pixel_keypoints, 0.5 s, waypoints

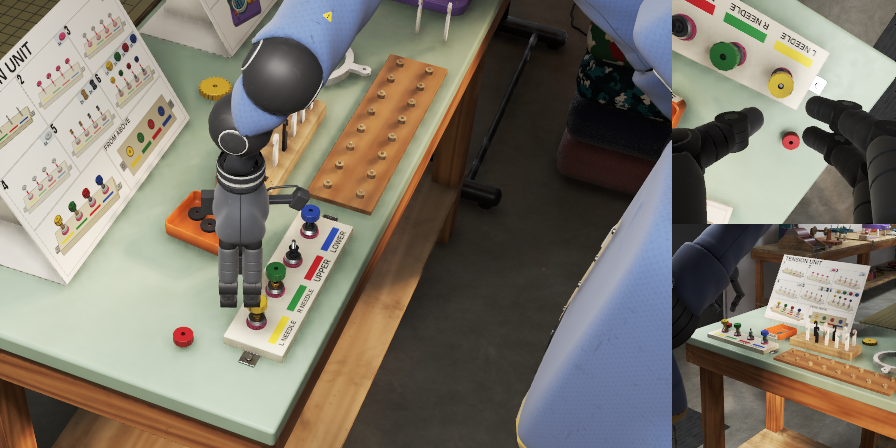R -128 72 1501, -6 72 69, 5 69 -72, 36, tips 0 -30 177, 15 28 178, -15 29 178. Base. Camera 2071, 6 -72 -69

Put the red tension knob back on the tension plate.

R386485495370570488404595502t500499500i500501500m500500500 B500500500
